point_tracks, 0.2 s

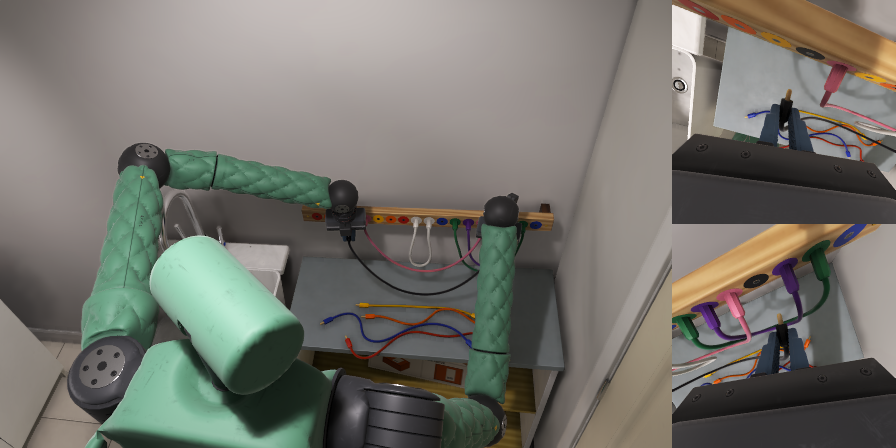R 455 55 1598, 21 39 90, 94 18 -30, 14. L 38 38 1679, 11 53 84, 99 -3 -11, 14. Camera 1534, -11 -67 -73
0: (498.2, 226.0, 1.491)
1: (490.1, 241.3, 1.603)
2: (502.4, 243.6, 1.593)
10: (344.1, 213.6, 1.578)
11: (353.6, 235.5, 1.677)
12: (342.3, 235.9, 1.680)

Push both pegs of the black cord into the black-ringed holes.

0: (499.9, 218.7, 1.506)
1: (491.9, 234.6, 1.617)
2: (499.1, 235.2, 1.613)
10: (346.2, 205.5, 1.590)
11: (353.7, 228.0, 1.689)
12: (347.0, 227.9, 1.692)
